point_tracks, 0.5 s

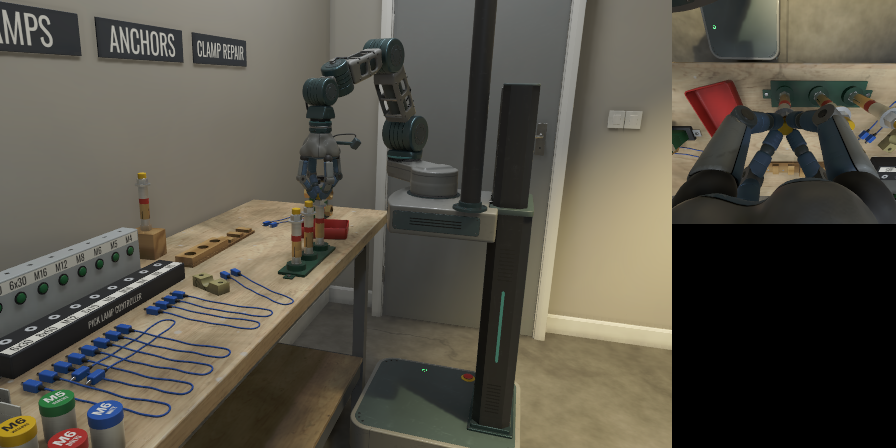R -43 -84 1435, -1 97 26, -89 11 -45, 14, tips 0 -14 156, 17 0 156, 0 18 157, -16 0 156. Base. Camera 452, 1 -97 -26
0: (319.3, 146.3, 1.405)
1: (324.6, 190.9, 1.443)
2: (313.3, 191.9, 1.428)
3: (0.000, -0.014, 0.156)
4: (0.017, 0.000, 0.156)
5: (0.000, 0.018, 0.157)
6: (-0.016, 0.000, 0.156)
base: (0.000, 0.000, 0.000)

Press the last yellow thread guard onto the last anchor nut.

0: (319.3, 147.1, 1.405)
1: (325.8, 191.5, 1.445)
2: (312.1, 192.7, 1.427)
3: (0.000, -0.019, 0.156)
4: (0.022, 0.000, 0.157)
5: (0.000, 0.023, 0.157)
6: (-0.020, 0.000, 0.157)
